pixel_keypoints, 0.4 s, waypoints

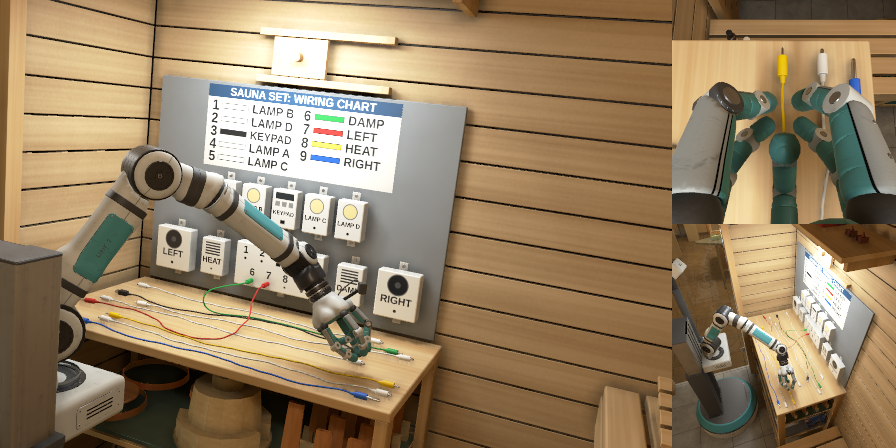R 48 294 1535, 54 84 -10, -83 50 -24, 25, tips 0 -24 147, 24 -8 147, 10 13 147, 13 -17 93, -16 -5 146. Base. Camera 609, 11 -98 -17

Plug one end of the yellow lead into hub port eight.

R513646497549705497534721497t500499501i500500500m500500500r500500500l500500500 B500500500
